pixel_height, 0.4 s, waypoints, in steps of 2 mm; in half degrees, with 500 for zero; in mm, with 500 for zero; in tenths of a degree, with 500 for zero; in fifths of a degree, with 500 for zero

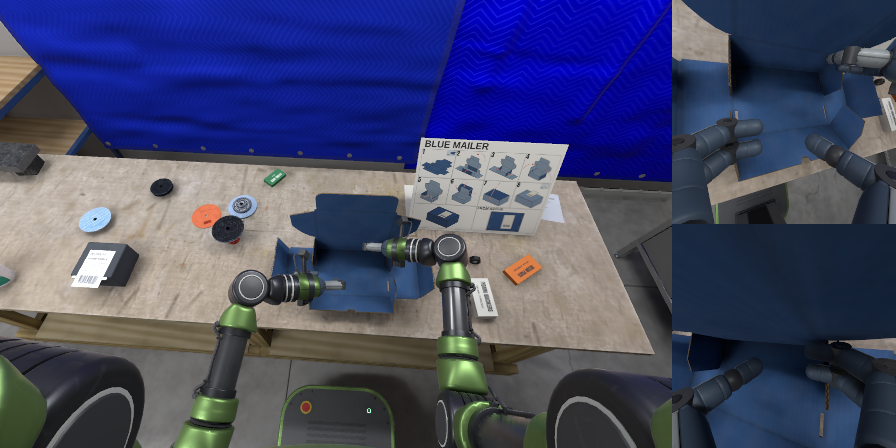R 125 802 441, -35 78 52, 93 32 16, 40, tips 0 -29 129, 12 28 131, -12 29 131. L -24 763 318, 41 78 47, 91 -33 -26, 40, tips 0 29 129, 12 -28 131, -12 -28 130. Base. Head 3 57. Camera 1792, 0 84 54, 100 0 0

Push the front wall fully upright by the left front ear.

R377246492499500502503t500500500i500500500m500505503 L325278515501500500499t500500500i500500500m500499500 B500500500
